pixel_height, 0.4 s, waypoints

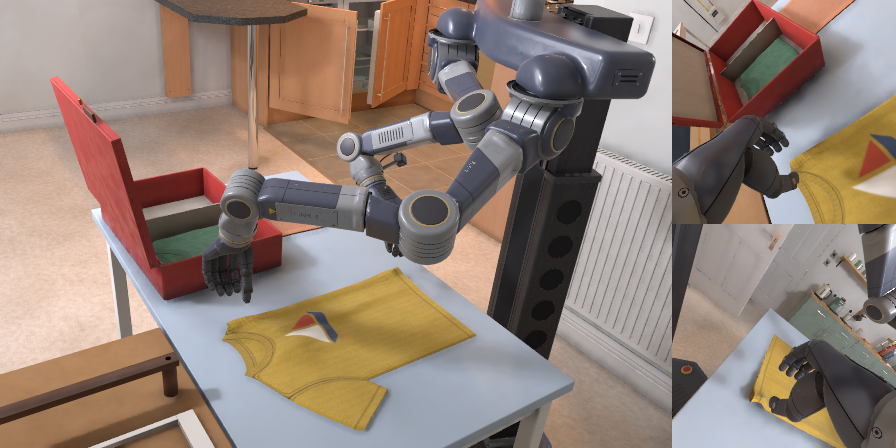R 177 692 1190, 13 97 -22, 52 -26 -81, 41, tips 15 19 125, 21 75 125, 4 74 126, -13 75 122, -27 77 109. L -138 692 990, 14 97 -22, 52 -26 -82, 40, tips 15 -19 124, 21 -75 125, 4 -74 125, -12 -75 122, -27 -77 109. Base. Camera 776, 3 48 88, 100 -6 0

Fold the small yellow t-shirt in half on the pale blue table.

R385268068522500514501t500500500i500500500m500500500r500500500l500500500 L278344068522500514501t500500500i500500500m500500500r500500500l500500500
